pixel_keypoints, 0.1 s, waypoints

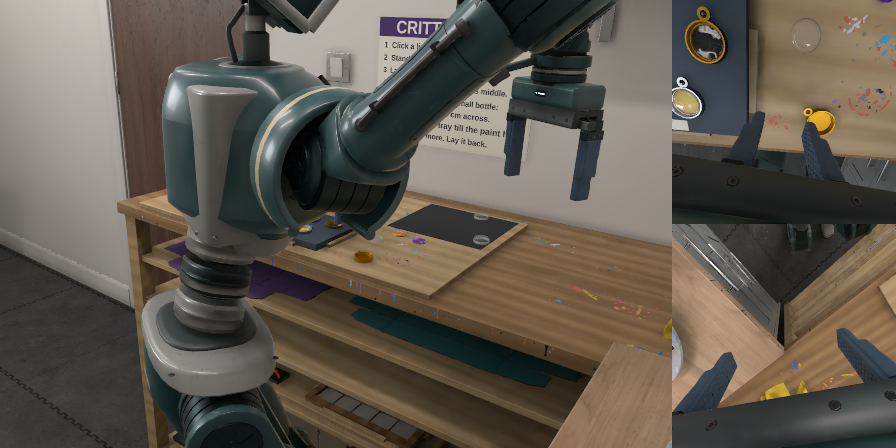R 265 -59 768, -2 94 34, -42 -31 85, 110. L 26 -6 1269, -2 94 34, 72 25 -65, 42. Base. Camera 500, 2 -94 -34

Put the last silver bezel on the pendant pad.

R719286500 L513411505522498505501488504 B501499501
